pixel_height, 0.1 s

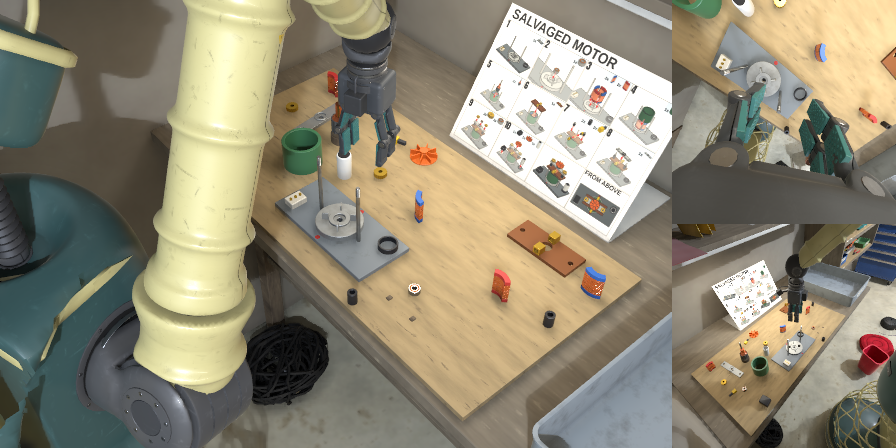R 27 842 1050, 0 100 0, 86 0 -51, 57. Base. Camera 1068, -2 70 71, 100 3 0

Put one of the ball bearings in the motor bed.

R382174195500495500481 B500500500
